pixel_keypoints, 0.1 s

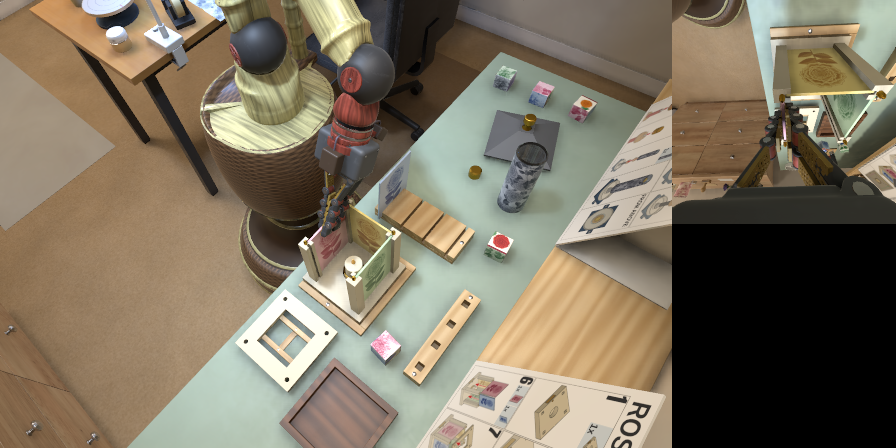R -14 -3 810, -20 76 62, 76 52 -39, 5. Camera 848, -9 -51 -86

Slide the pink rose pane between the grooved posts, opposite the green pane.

R505413500482486505501505496
